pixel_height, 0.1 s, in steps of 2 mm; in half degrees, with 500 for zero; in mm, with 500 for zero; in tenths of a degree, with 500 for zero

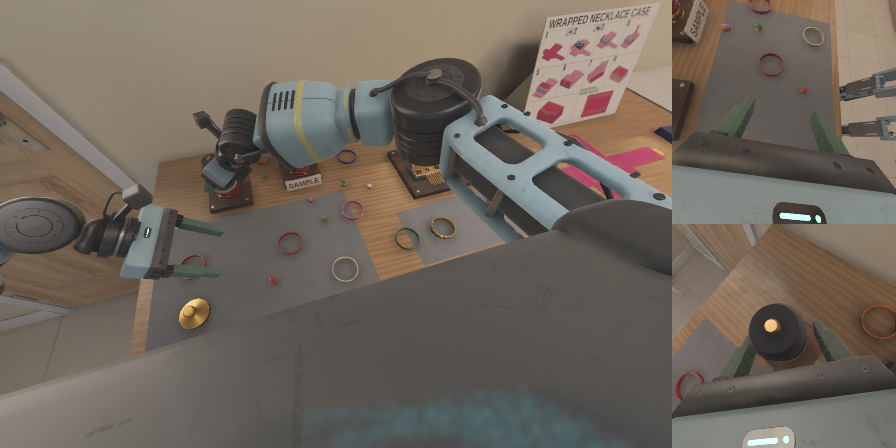R -288 417 394, -59 76 26, 40 -1 92, 78. L -233 393 181, 69 71 14, 20 0 -98, 78. Base. Camera 1328, 0 85 53, 100 0 0

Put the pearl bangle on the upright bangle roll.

R222176458 L214250468 B500500500
